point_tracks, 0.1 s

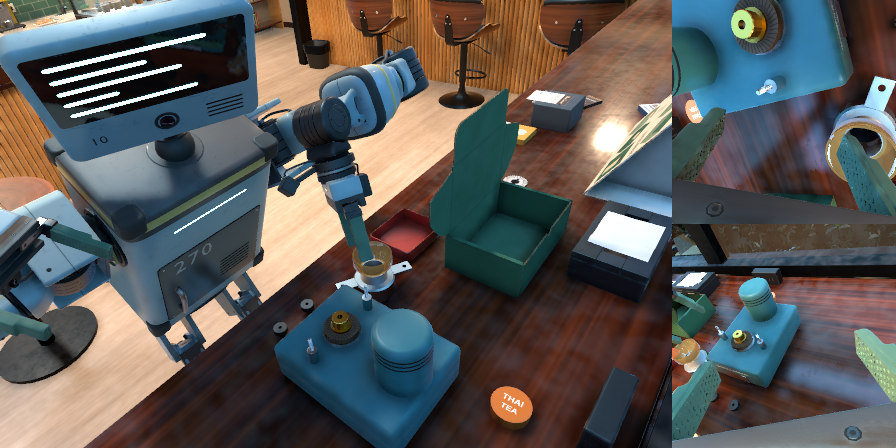R -306 73 512, 94 34 7, -18 66 -73, 110. L 37 36 737, 29 93 23, -16 -19 97, 92. Base. Camera 650, -12 -79 -60
0: (-31.5, 251.0, 0.504)
1: (103.1, 246.3, 0.560)
2: (33.4, 332.4, 0.465)
10: (336.8, 176.1, 0.710)
11: (350.7, 237.2, 0.791)
12: (364.8, 253.1, 0.683)
base: (0.000, 0.000, 0.000)

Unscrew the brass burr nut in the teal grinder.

0: (-31.1, 250.9, 0.504)
1: (103.5, 246.3, 0.560)
2: (33.8, 332.4, 0.465)
10: (334.4, 179.6, 0.699)
11: (353.4, 240.2, 0.780)
12: (356.8, 259.7, 0.671)
